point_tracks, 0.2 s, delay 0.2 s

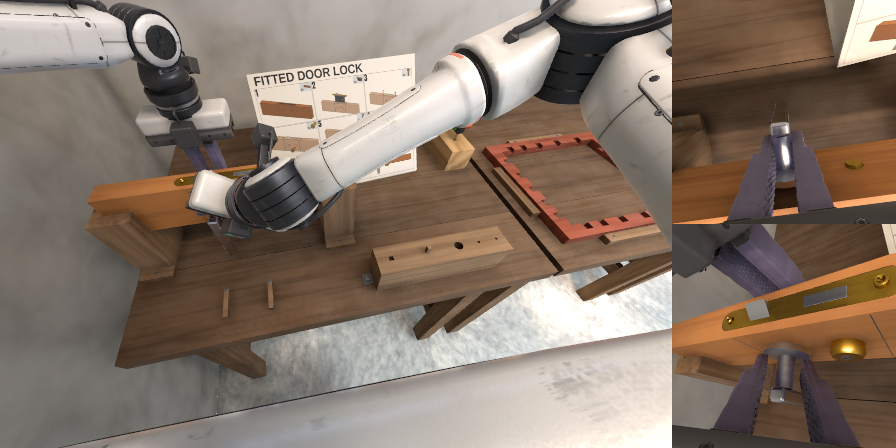R -220 -21 464, -64 4 77, 75 26 61, 35. L -240 -82 527, 0 59 80, 98 -16 12, 17. Base. Head -10 53. Camera 519, 0 -60 -80
0: (237.1, 205.3, 0.372)
1: (198.6, 206.7, 0.448)
2: (229.9, 215.5, 0.481)
10: (193.7, 133.0, 0.431)
11: (228.6, 182.5, 0.529)
12: (210.4, 185.0, 0.525)
base: (0.000, 0.000, 0.000)
head: (-0.168, 0.928)

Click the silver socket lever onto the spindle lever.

0: (238.1, 199.9, 0.378)
1: (200.8, 200.8, 0.455)
2: (231.6, 210.0, 0.488)
10: (193.1, 135.6, 0.426)
11: (224.5, 185.8, 0.523)
12: (214.1, 187.2, 0.521)
